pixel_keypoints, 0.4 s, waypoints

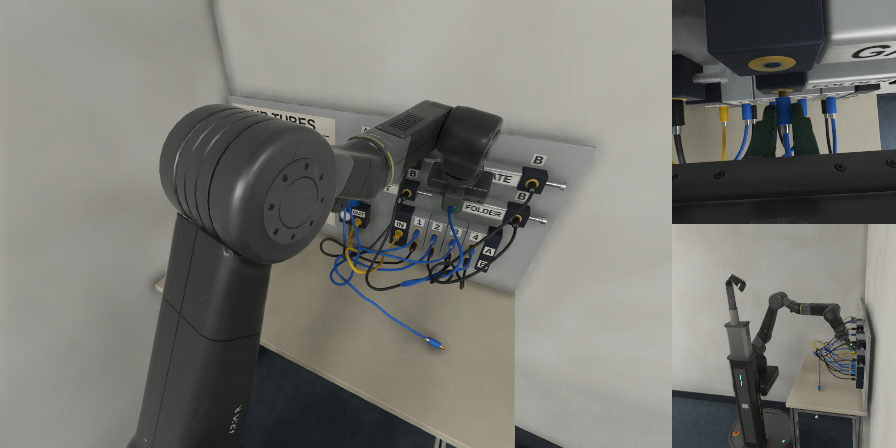R 259 -39 644, 22 43 87, 89 27 -36, 13. Base. Head -63 37. Camera 1417, 0 -80 -60

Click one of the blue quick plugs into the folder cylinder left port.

R623422519610466513619469520 B500500500 E501500
